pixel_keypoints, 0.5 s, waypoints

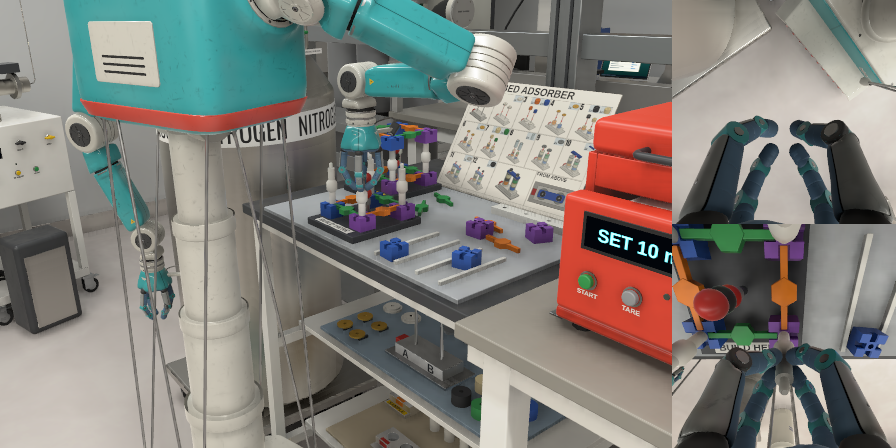R 53 -81 1345, 3 95 32, -17 32 -93, 11, tips 0 -12 123, 12 0 122, 0 12 122, -12 0 122. L -459 231 1685, 4 94 34, 76 19 -62, 20, tips 0 17 123, 17 0 123, 0 -17 123, -17 0 123. Base. Camera 1361, -4 -94 -34

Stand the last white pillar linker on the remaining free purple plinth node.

R524334490526415501522426480t500483501i517500501m500516501r484500501 L318568500327633501320629499t500500500i500500500m500500500r500500500 B500500500
